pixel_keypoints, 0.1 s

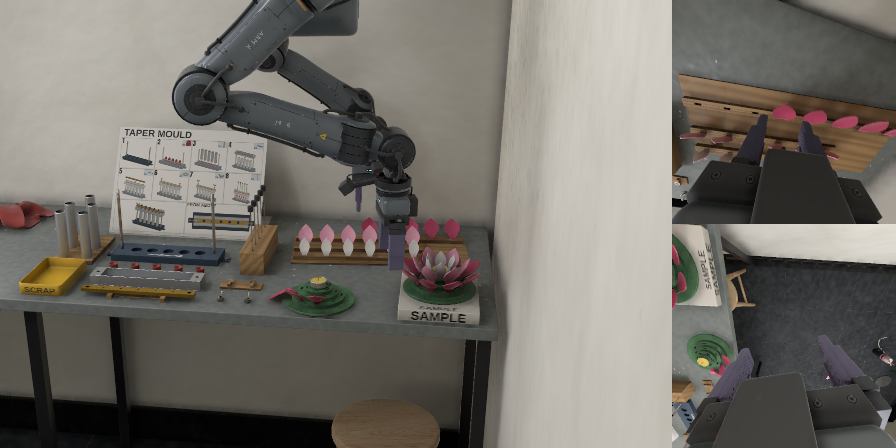R 105 56 1702, -1 93 36, 12 35 -93, 94. L 89 -47 2382, -1 95 32, 100 2 -3, 46. Base. Camera 898, 1 -93 -36

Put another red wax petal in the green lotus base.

R555454500 L533413502544478503520477503 B500500500
